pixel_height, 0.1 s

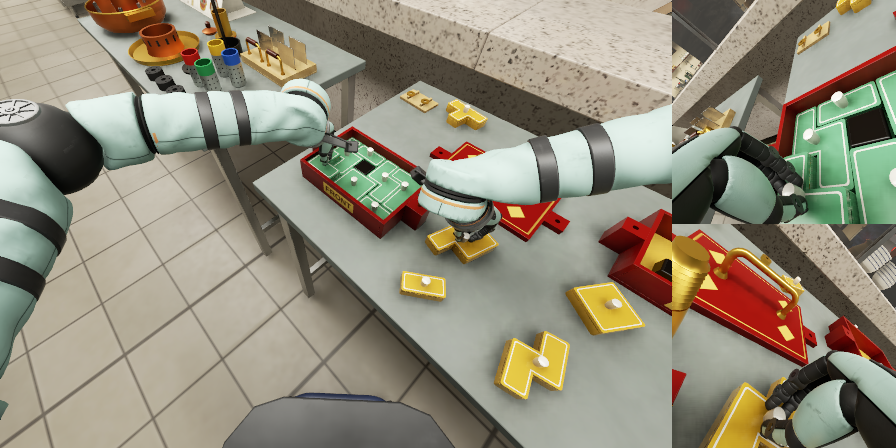R 237 432 261, 0 100 0, 97 0 26, 7, tips 13 29 105, 20 48 106, 5 50 105. L -27 410 451, -1 100 3, -15 3 -99, 7, tips 13 -29 104, 20 -48 106, 5 -49 105. Base. Camera 472, -1 83 56, 100 1 0

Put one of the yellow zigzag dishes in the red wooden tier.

R464235040500500500493t501509497i499498499m500497499 L325160050500500500493t501492498i500504499m500503498 B500500500
